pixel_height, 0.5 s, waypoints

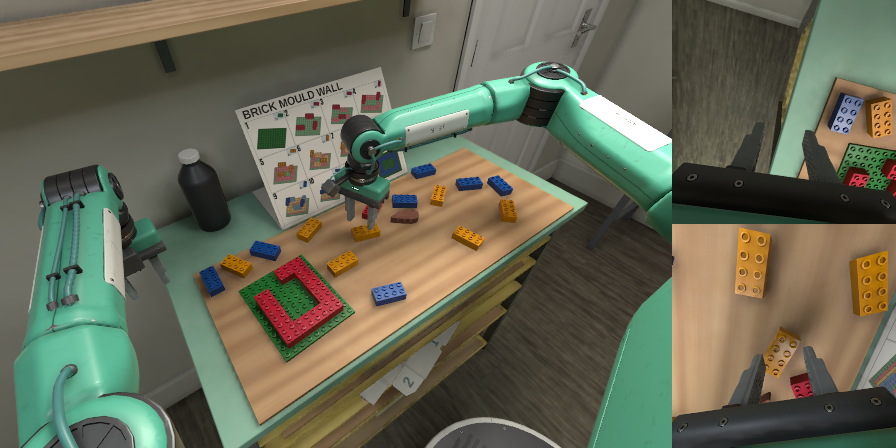R 38 536 562, 0 100 -1, -82 0 57, 44. L -360 490 359, 0 100 0, 79 1 62, 44. Camera 600, -3 70 72, 100 4 0

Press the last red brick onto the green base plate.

R375193058500483500500 L147283110
